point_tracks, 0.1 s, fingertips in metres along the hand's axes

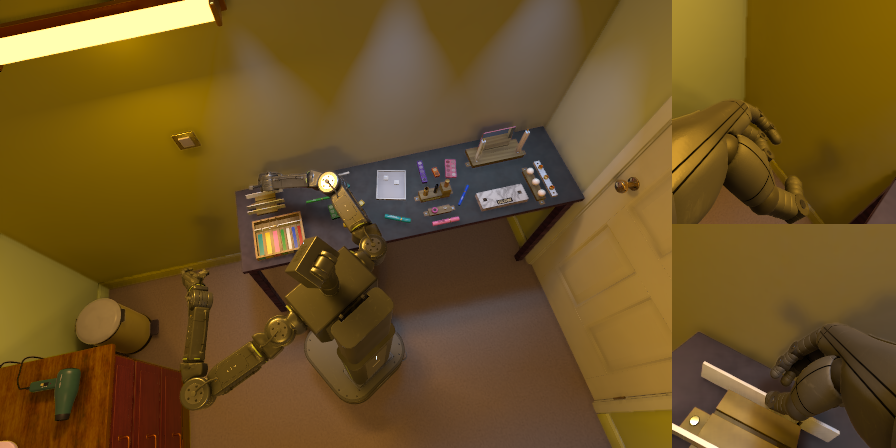R -348 -169 1829, -25 50 83, -19 -86 47, 13, tips 12 27 104, 20 52 106, 5 53 105, -9 34 55, -18 33 50. L -528 173 1500, 17 -39 90, 99 9 -15, 24, tips 13 -14 91, 13 -65 92, 5 -36 62, -8 -34 55, -18 -33 50. Base. Camera 1586, -8 -45 -89
0: (263.2, 171.3, 1.729)
1: (261.0, 189.8, 1.821)
2: (260.3, 184.1, 1.837)
3 thumb: (0.012, 0.027, 0.104)
4 index: (0.020, 0.052, 0.106)
5 middle: (0.005, 0.053, 0.105)
6 ring: (-0.009, 0.034, 0.055)
7 little: (-0.018, 0.033, 0.050)
10: (181.3, 284.6, 1.391)
11: (203.0, 268.6, 1.496)
12: (192.4, 267.4, 1.503)
13 thumb: (0.013, -0.014, 0.091)
14 index: (0.013, -0.065, 0.092)
15 middle: (0.005, -0.036, 0.062)
16 ring: (-0.008, -0.034, 0.055)
17 little: (-0.018, -0.033, 0.050)
base: (0.000, 0.000, 0.000)

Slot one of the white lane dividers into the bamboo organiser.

0: (264.0, 171.1, 1.743)
1: (261.7, 190.3, 1.832)
2: (261.1, 184.6, 1.848)
7 little: (-0.018, 0.033, 0.049)
10: (181.3, 284.6, 1.391)
11: (203.1, 268.6, 1.496)
12: (192.4, 267.3, 1.503)
16 ring: (-0.009, -0.034, 0.056)
